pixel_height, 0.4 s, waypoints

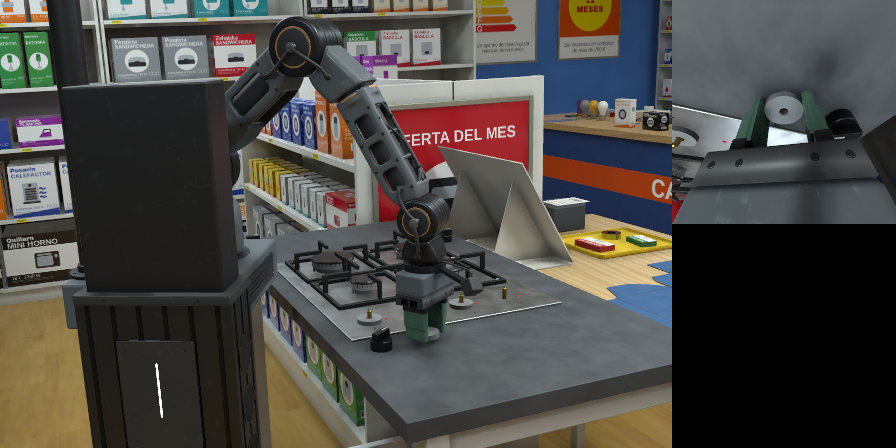R 128 449 1164, 0 100 0, -64 0 -77, 43. Base. Camera 470, -1 22 98, 100 5 0

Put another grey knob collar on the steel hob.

R420289072500497500487 B500500500
